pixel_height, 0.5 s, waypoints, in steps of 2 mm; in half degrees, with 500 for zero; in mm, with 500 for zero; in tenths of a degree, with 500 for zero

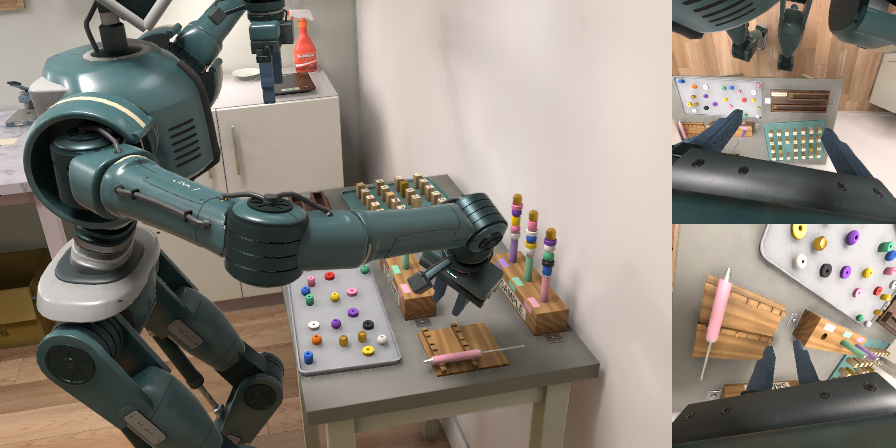R 141 611 883, -9 89 45, -73 -37 58, 26. L -134 353 1209, 0 100 0, 3 0 100, 110. Base. Camera 1478, -3 47 88, 100 6 0

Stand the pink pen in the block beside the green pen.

R463318432452541527500 L272085562 B500500500
